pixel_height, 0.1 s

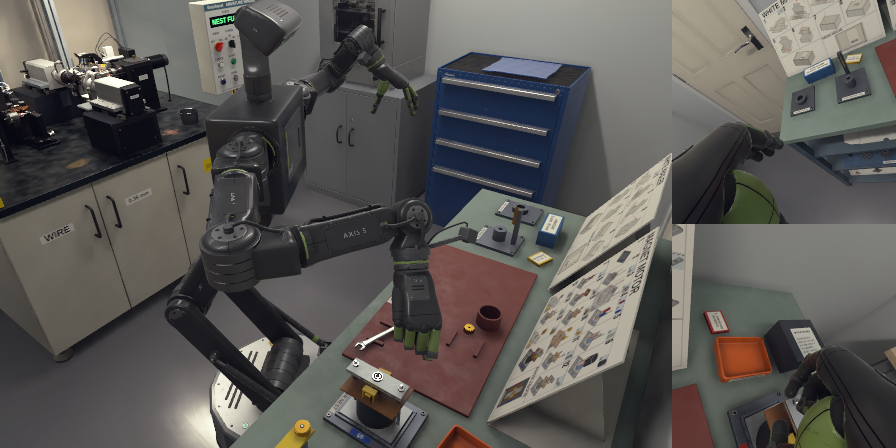R 139 614 576, 0 100 0, 8 0 -100, 13, tips 17 27 107, 17 67 108, 6 44 74, -10 40 66, -22 39 60. L 166 469 1376, 0 100 0, -99 0 15, 96, tips 15 12 123, 21 -106 124, 4 -106 125, -13 -107 122, -28 -104 102. Base. Camera 775, -1 53 85, 100 1 0

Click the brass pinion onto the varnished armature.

R434335147500485500501t500500500i500500500m500500500r500500500l500500500 L393110306t500500500 B500500500
